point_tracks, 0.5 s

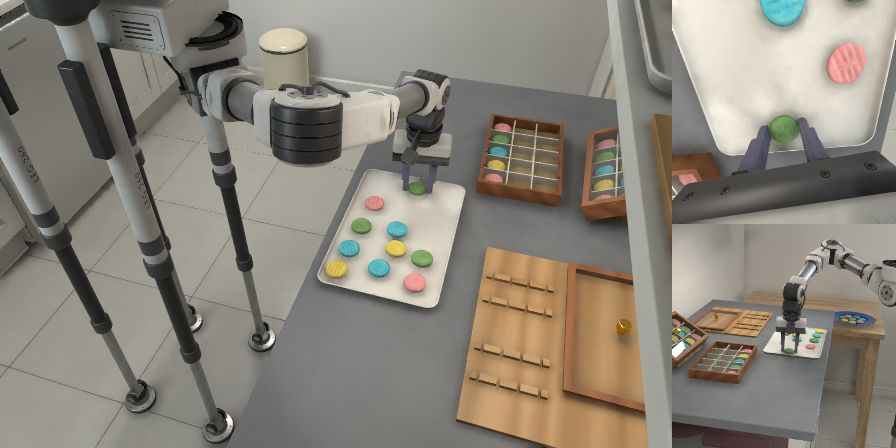R 172 -82 1145, 2 72 69, -98 -12 15, 39. Base. Camera 758, -2 -72 -69
0: (422.1, 136.6, 1.062)
1: (431.1, 185.7, 1.141)
2: (402.7, 182.6, 1.150)
base: (0.000, 0.000, 0.000)

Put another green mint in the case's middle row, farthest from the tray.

0: (431.1, 121.7, 1.051)
1: (439.0, 172.3, 1.130)
2: (411.3, 169.2, 1.138)
